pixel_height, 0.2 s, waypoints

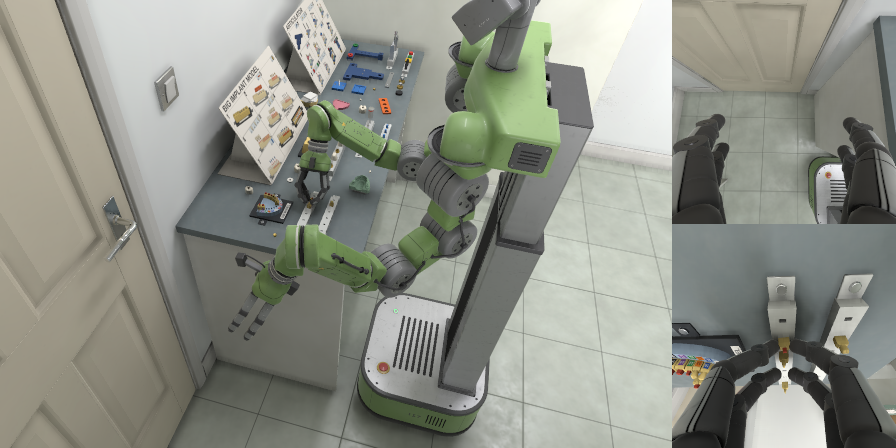R -43 1045 1130, -13 87 -48, 97 0 -26, 10, tips 18 -12 147, 18 14 147, -18 12 146, -18 -11 147. L -148 905 639, -44 89 12, 26 0 97, 126, tips 18 74 147, 18 -74 147, -18 -74 147, -18 74 147. Base. Camera 1085, 2 71 70, 100 -3 0

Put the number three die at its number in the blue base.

R309198040500500500501t500499499i500500499m500495500r500505500 L253302180 B500500500
